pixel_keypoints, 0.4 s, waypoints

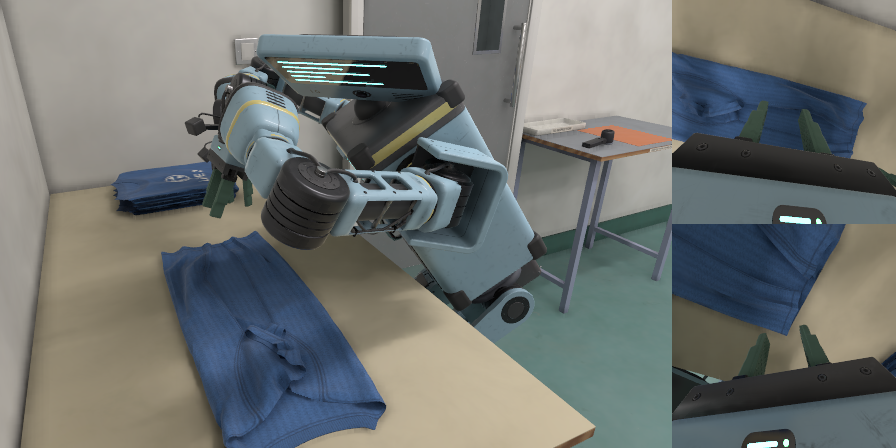R -239 -61 1222, 1 91 41, -90 -17 40, 43. L -227 -33 916, -37 91 20, -46 -36 81, 44. Base. Camera 572, 0 -91 -41

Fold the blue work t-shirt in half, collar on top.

R404400515416475507400465521 L364392626348464628354481630 B500500500
